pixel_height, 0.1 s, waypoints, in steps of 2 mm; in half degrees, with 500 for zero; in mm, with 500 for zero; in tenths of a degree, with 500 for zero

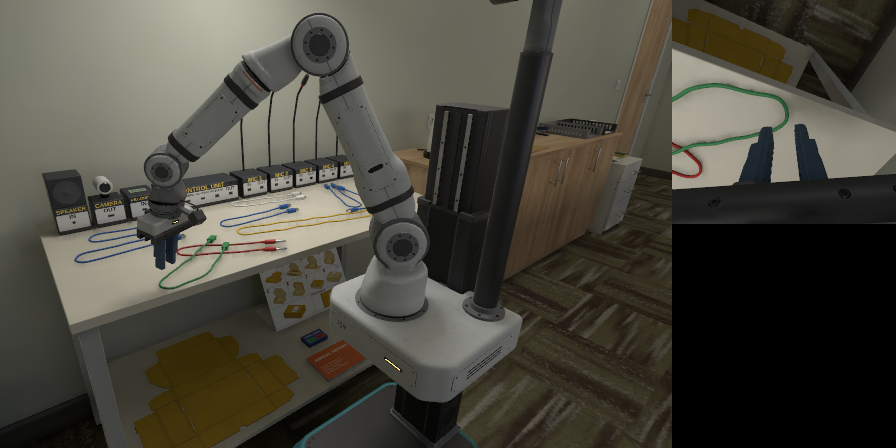R -363 426 783, -17 98 7, -40 0 -92, 20. Base. Camera 1301, 1 38 92, 100 -3 0

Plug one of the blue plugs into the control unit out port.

R164258439500500500500 B499500500
